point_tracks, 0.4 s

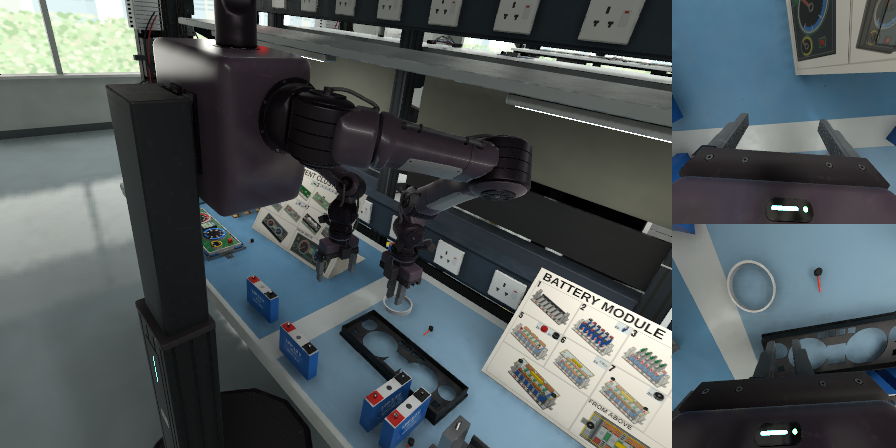R 159 197 1039, -10 87 48, 55 45 -70, 23. L -1 148 1164, -10 87 48, 85 -18 49, 101. Base. Camera 764, 9 -87 -48
0: (401.4, 259.1, 0.982)
1: (388.3, 291.2, 1.054)
2: (398.8, 300.4, 1.024)
10: (338.6, 237.9, 1.106)
11: (351.2, 266.9, 1.194)
12: (317.2, 276.4, 1.135)
base: (0.000, 0.000, 0.000)

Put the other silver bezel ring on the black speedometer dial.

0: (401.2, 258.9, 0.982)
1: (388.1, 291.0, 1.055)
2: (398.7, 300.3, 1.024)
10: (338.5, 237.8, 1.107)
11: (351.1, 266.9, 1.194)
12: (317.2, 276.4, 1.135)
base: (0.030, -0.078, 0.001)
